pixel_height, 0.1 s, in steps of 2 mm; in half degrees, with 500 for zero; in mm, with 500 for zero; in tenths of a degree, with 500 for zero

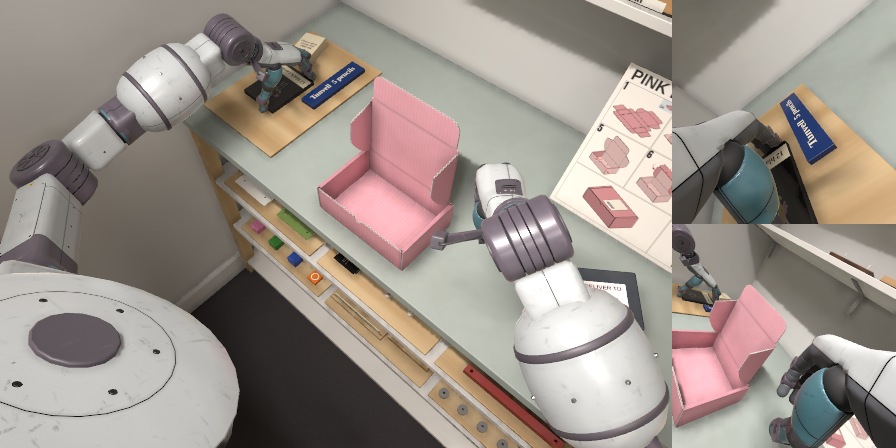R 188 757 516, 3 98 21, 16 -21 96, 30, tips 21 33 153, 30 83 155, 6 83 154. L -188 957 1062, -5 100 8, -71 2 -71, 119, tips 22 20 147, 30 -135 151, 6 -135 152. Base. Camera 1780, -6 82 56, 100 7 0

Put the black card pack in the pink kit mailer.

R485218511500500500500t500500500i500499500m500500500 L286087414498500502500t500493502i500514505m500506502 B500500500
